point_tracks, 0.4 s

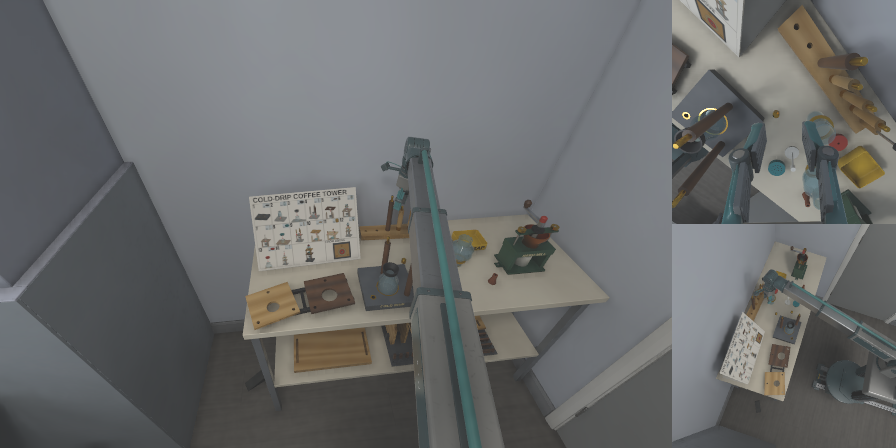R 242 -79 1128, -9 73 68, 55 -53 64, 39. Camera 921, 0 -77 -64
0: (407.2, 175.4, 1.047)
1: (396.0, 205.9, 1.110)
2: (402.4, 198.4, 1.147)

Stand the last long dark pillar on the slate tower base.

0: (400.7, 162.2, 1.123)
1: (390.5, 191.4, 1.186)
2: (396.7, 184.8, 1.223)
